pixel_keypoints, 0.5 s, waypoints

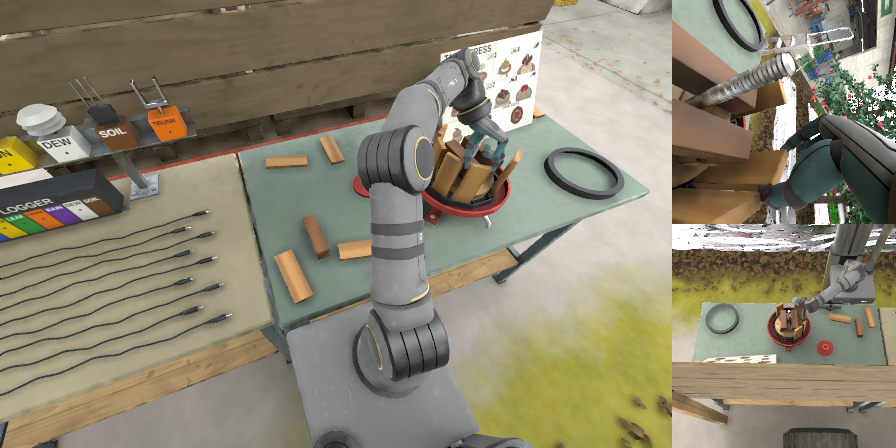R 339 -136 633, -5 83 56, 97 18 -18, 28, tips 12 12 104, 12 67 105, 5 38 53. Base. Camera 638, 0 -57 -82

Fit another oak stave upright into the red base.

R662335495635413502649415506t500506500i500494499m500500500 B500500500
